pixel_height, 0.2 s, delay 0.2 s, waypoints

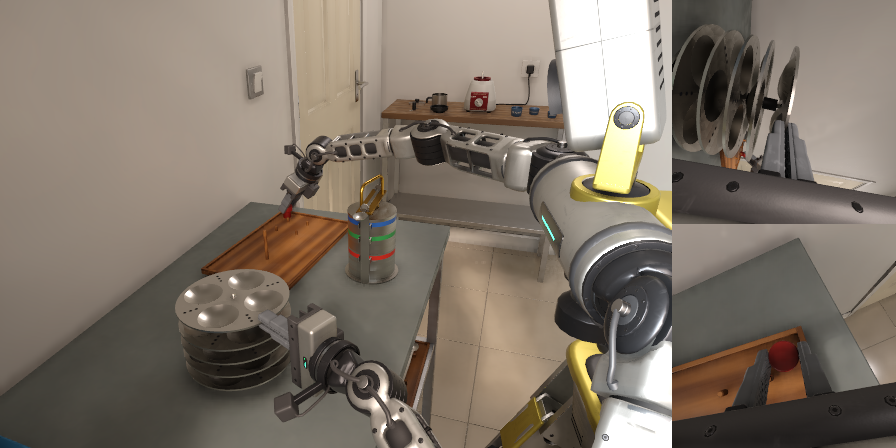R -146 538 1263, -48 83 29, 52 0 85, 31. L -110 444 607, -72 0 69, 0 -100 0, 2. Base. Camera 581, -1 43 90, 100 2 0

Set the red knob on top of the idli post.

R286198064500498500490 L268324130500501500498 B500500500
